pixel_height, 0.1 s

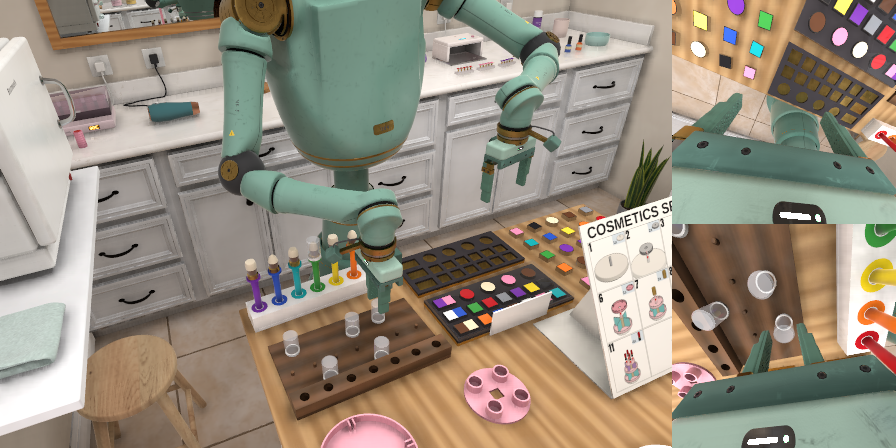R 46 652 697, -1 100 0, -40 0 92, 36. L 351 542 930, -1 100 0, -83 0 -56, 110. Base. Camera 713, -3 55 83, 100 6 0

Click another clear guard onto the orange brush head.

R377304048500500500500 L503187171 B500500500
